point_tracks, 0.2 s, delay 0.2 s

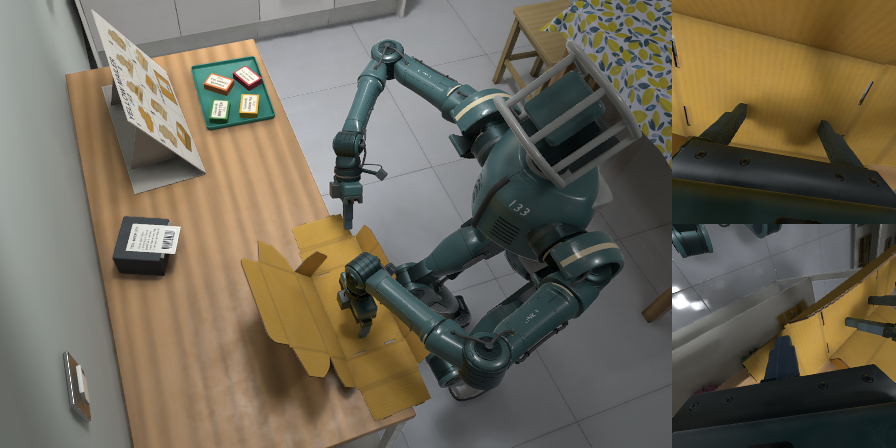R 31 1 1555, 0 93 37, 23 35 -91, 0. L 42 211 1431, -7 55 83, 36 79 -50, 99. Base. Camera 2120, 6 -55 -83
0: (347.1, 178.3, 1.511)
1: (346.0, 221.8, 1.564)
2: (347.9, 224.6, 1.546)
10: (358.0, 289.1, 1.331)
11: (362.5, 334.8, 1.401)
12: (343.7, 291.2, 1.460)
base: (0.000, 0.000, 0.000)

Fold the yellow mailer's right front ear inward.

0: (365.5, 186.2, 1.508)
1: (363.8, 229.4, 1.562)
2: (366.6, 232.2, 1.544)
10: (357.8, 293.0, 1.346)
11: (362.7, 338.3, 1.415)
12: (344.3, 294.8, 1.475)
